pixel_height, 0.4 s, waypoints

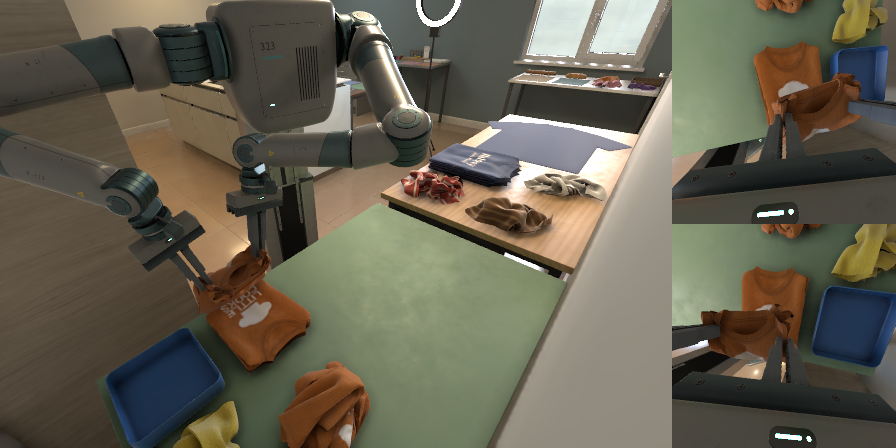R -327 506 508, 19 98 10, -68 21 -70, 7. L -222 507 616, -9 98 -19, -68 -20 -70, 7. Base. Camera 699, -2 57 82, 100 4 0

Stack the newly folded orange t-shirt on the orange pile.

R209291168500500500501 L262259168500500500498 B500500500
